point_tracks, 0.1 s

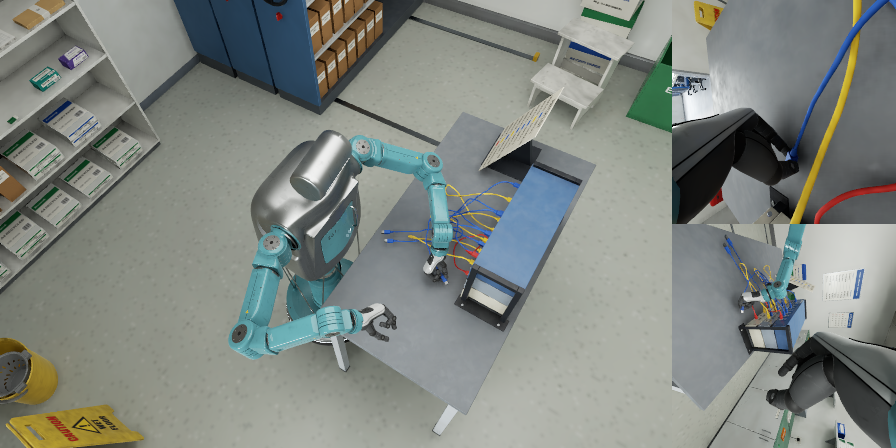R 154 311 1365, 60 68 41, 57 -73 38, 14, tips 15 26 124, 15 68 126, 6 44 74. L 415 209 1838, 60 64 48, 79 -58 -21, 2, tips 15 -34 124, 16 -57 125, 6 -44 69. Base. Camera 2526, -9 -52 -85
0: (364.4, 305.4, 1.315)
1: (385.2, 335.7, 1.358)
2: (391.4, 326.0, 1.371)
3: (0.015, 0.026, 0.124)
4: (0.015, 0.068, 0.126)
5: (0.006, 0.044, 0.074)
10: (426.0, 258.1, 1.780)
11: (443.9, 275.3, 1.836)
12: (439.2, 278.4, 1.840)
13: (0.015, -0.034, 0.124)
14: (0.016, -0.057, 0.125)
15: (0.006, -0.044, 0.069)
base: (0.000, 0.000, 0.000)

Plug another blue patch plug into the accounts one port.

0: (364.5, 305.4, 1.315)
1: (385.2, 335.7, 1.358)
2: (391.5, 326.0, 1.371)
3: (0.016, 0.027, 0.124)
4: (0.015, 0.067, 0.125)
10: (426.4, 255.9, 1.765)
11: (444.2, 273.2, 1.821)
12: (439.8, 276.1, 1.825)
13: (0.018, -0.059, 0.114)
14: (0.021, -0.032, 0.113)
15: (0.006, -0.044, 0.066)
